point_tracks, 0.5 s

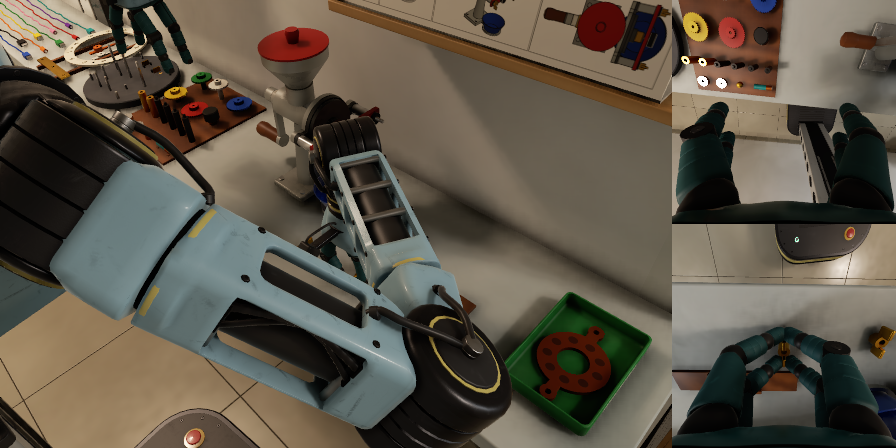R 30 73 761, 8 72 69, -71 -45 55, 0, tips 19 -5 130, 19 5 130, -19 7 131, -19 -8 131. L -303 -286 877, 8 72 69, 76 40 -51, 112, tips 19 66 131, 19 -66 131, -19 -66 131, -19 66 131. Base. Camera 595, -8 -72 -69
0: (351.2, 212.8, 0.678)
1: (361.2, 277.8, 0.755)
2: (351.0, 270.8, 0.766)
3: (0.019, -0.005, 0.130)
4: (0.019, 0.005, 0.130)
5: (-0.019, 0.007, 0.131)
6: (-0.019, -0.008, 0.131)
10: (126.3, -26.1, 0.794)
11: (176.0, 59.6, 0.843)
12: (129.2, 40.9, 0.910)
13: (0.019, 0.066, 0.131)
14: (0.019, -0.066, 0.131)
15: (-0.019, -0.066, 0.131)
16: (-0.019, 0.066, 0.131)
base: (0.000, 0.000, 0.000)

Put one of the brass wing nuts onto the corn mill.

0: (358.6, 201.4, 0.659)
1: (360.8, 265.0, 0.743)
2: (350.4, 257.0, 0.753)
3: (0.019, 0.001, 0.127)
4: (0.019, -0.004, 0.125)
5: (-0.019, -0.006, 0.125)
6: (-0.019, 0.005, 0.125)
10: (126.2, -26.0, 0.794)
11: (175.9, 59.6, 0.843)
12: (129.2, 40.9, 0.910)
